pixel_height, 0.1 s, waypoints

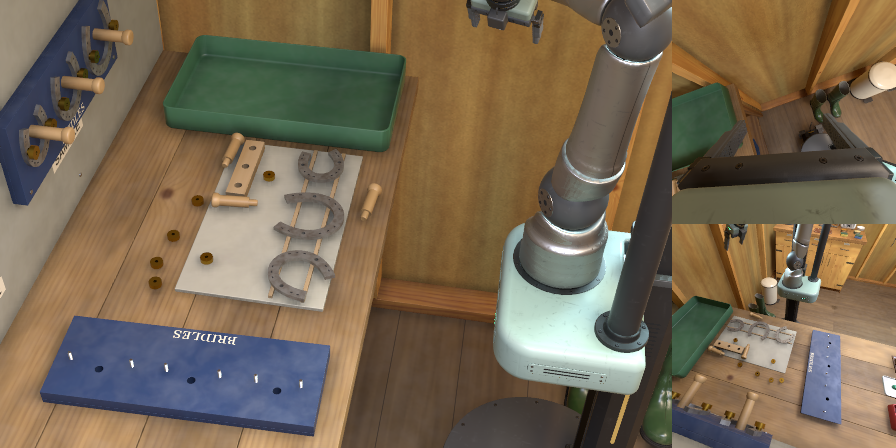R 318 1043 1633, 19 86 47, 90 3 -43, 110. Base. Camera 1373, 0 69 72, 100 0 0

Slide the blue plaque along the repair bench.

R502029328
